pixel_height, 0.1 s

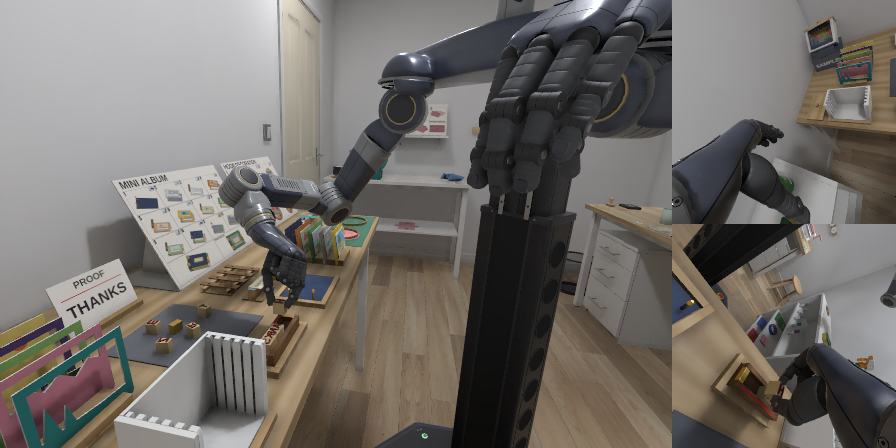R -97 299 568, -11 88 -46, 97 0 -23, 8, tips 15 30 124, 16 62 125, 6 45 63, -10 43 56, -22 42 51. L 152 25 263, 0 100 0, 84 0 55, 96, tips 15 12 123, 21 -106 124, 4 -106 125, -13 -107 122, -28 -104 102. Base. Camera 384, 0 26 97, 100 -2 0

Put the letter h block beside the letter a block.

R280303076500499500492t502517495i502484494m500500500r500499500l500500500 L532167359500500500500 B500500500
